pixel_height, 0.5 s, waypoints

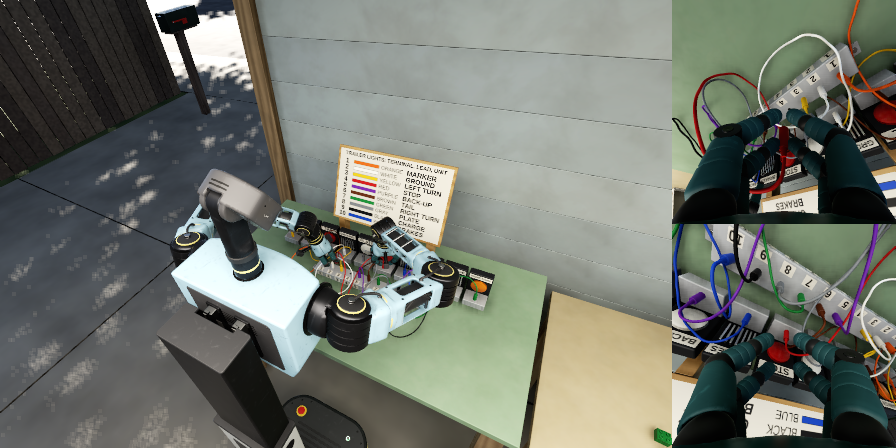R 99 990 908, 5 95 30, -100 4 3, 19, tips 19 -17 131, 19 18 131, -19 18 131, -19 -18 131. L -105 991 918, 29 95 11, -31 -1 95, 3, tips 19 10 131, 19 -10 131, -19 -11 131, -19 11 131. Base. Camera 1154, -6 66 75, 100 9 0

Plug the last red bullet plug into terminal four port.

R390272199489469503501t500500500i500500500m500500500r500500500 L344266085501481499499t500500500i500500500m500534478r500466478 B500500500
